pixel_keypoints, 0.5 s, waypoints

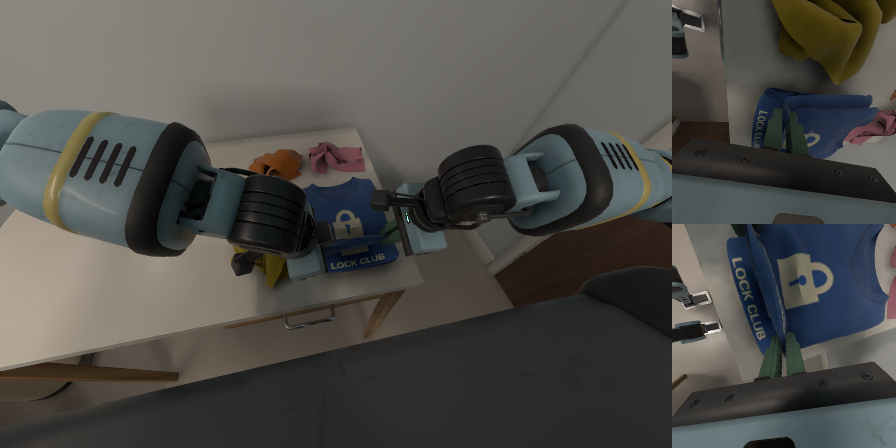R 104 25 454, -29 34 89, -16 -94 30, 8. L -33 52 434, 18 28 94, -24 -92 32, 7. Base. Head -11 54. Camera 1279, 0 -58 -81

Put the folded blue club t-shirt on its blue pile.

R589494505551532507549517503 L463529506482539503484555508 B500500500
